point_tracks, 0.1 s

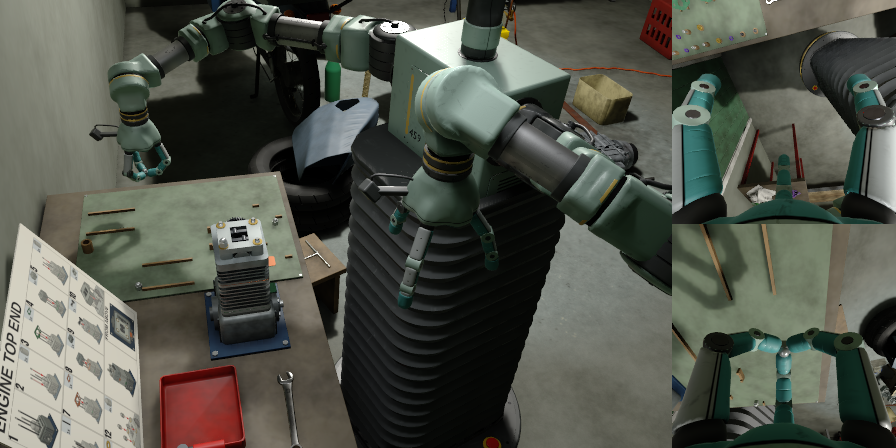R -444 -112 1509, -4 77 63, 41 -57 72, 8, tips 0 -12 131, 11 6 131, -11 6 131. L 127 49 869, -3 77 63, -51 -56 65, 142, tips 0 82 147, 71 -41 147, -71 -41 147. Base. Camera 971, 3 -77 -63
0: (136.5, 130.5, 1.433)
1: (140.9, 178.1, 1.499)
2: (148.3, 171.9, 1.519)
3: (0.000, -0.012, 0.131)
4: (0.011, 0.006, 0.131)
5: (-0.011, 0.006, 0.131)
10: (442.0, 187.3, 0.793)
11: (395.3, 225.6, 0.922)
12: (468.9, 297.7, 0.816)
13: (0.000, 0.082, 0.147)
14: (0.071, -0.041, 0.147)
15: (-0.071, -0.041, 0.147)
base: (0.000, 0.000, 0.000)

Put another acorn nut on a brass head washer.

0: (146.9, 125.3, 1.372)
1: (153.6, 174.4, 1.441)
2: (157.3, 169.4, 1.456)
3: (0.000, -0.006, 0.128)
4: (0.001, 0.001, 0.125)
5: (-0.001, 0.000, 0.125)
10: (442.0, 187.8, 0.793)
11: (395.2, 225.9, 0.922)
12: (468.8, 298.2, 0.816)
